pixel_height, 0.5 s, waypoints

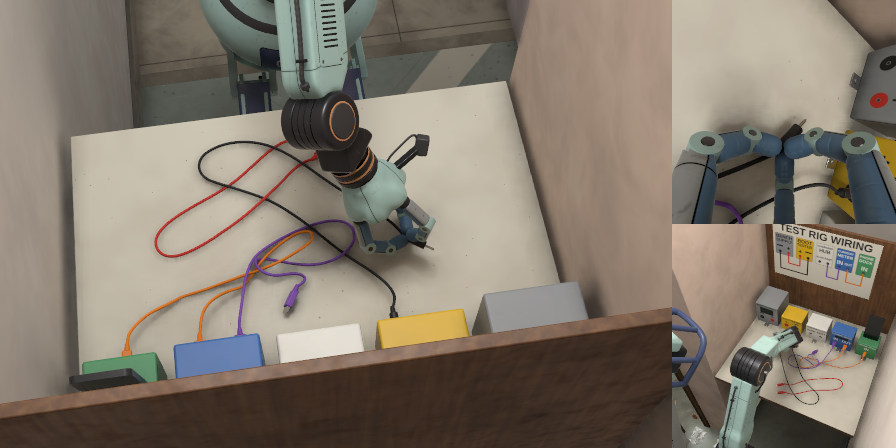R 95 1287 618, 49 84 -24, -1 -27 -96, 5, tips 0 -11 132, 8 5 130, -9 6 133. Base. Camera 1328, -1 90 45, 100 1 0

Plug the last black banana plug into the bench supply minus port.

R436235058508529482495t500506496i495497497m508495494 B500500500
